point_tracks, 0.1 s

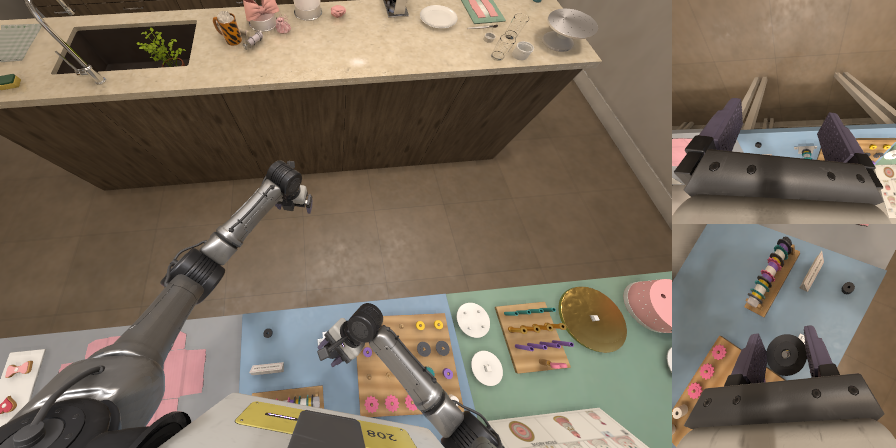R -16 372 683, -54 70 48, -67 -70 27, 47. L -142 -64 808, 0 36 93, 99 14 -5, 94. Base. Camera 1002, 0 -36 -93
0: (353.0, 330.9, 0.626)
1: (337.1, 360.4, 0.674)
2: (321.9, 340.9, 0.692)
10: (287.1, 186.7, 0.696)
11: (310.0, 206.6, 0.805)
12: (277.6, 202.1, 0.811)
base: (0.000, 0.000, 0.000)

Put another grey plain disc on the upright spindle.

0: (356.7, 326.2, 0.649)
1: (338.3, 357.9, 0.684)
2: (324.0, 339.7, 0.702)
10: (287.2, 186.6, 0.696)
11: (310.1, 206.5, 0.805)
12: (277.7, 202.1, 0.811)
